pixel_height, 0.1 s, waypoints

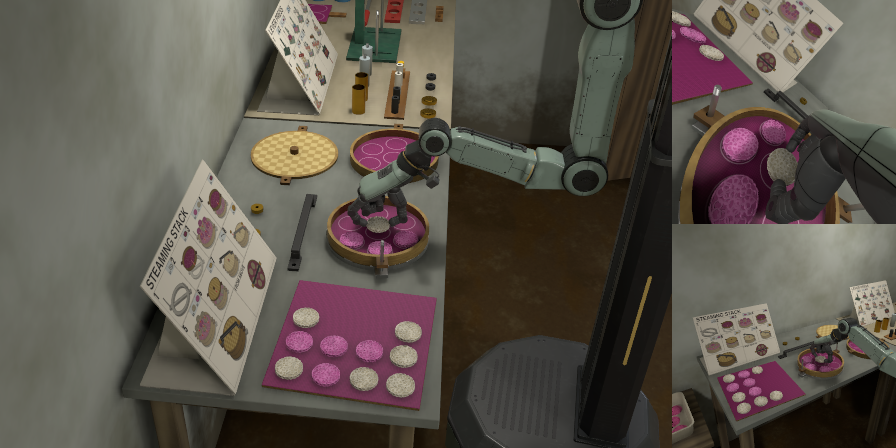R 95 1177 1573, 0 100 0, -100 0 -2, 31, tips 21 22 132, 21 90 133, 8 54 76, -13 51 67. Base. Camera 1214, 0 60 80, 100 0 0

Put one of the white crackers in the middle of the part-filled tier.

R377229022500500500485t500506499i501494499m500500500r500500500 B500500499
